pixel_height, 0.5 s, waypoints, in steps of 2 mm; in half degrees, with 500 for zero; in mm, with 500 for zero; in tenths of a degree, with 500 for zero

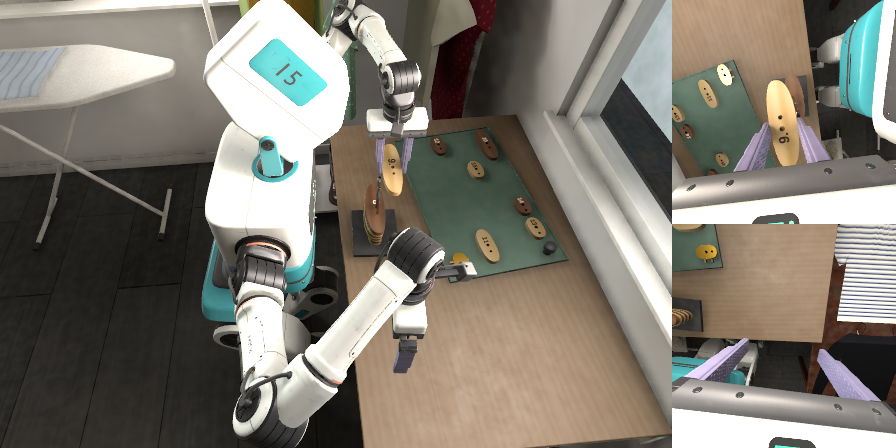R 100 774 327, 0 100 0, -2 0 -100, 128. L 122 799 761, 0 100 0, -100 0 -3, 47. Base. Camera 1866, -1 80 59, 100 2 0

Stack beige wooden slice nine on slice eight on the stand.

R397329546 L378172530498500500487 B500500500
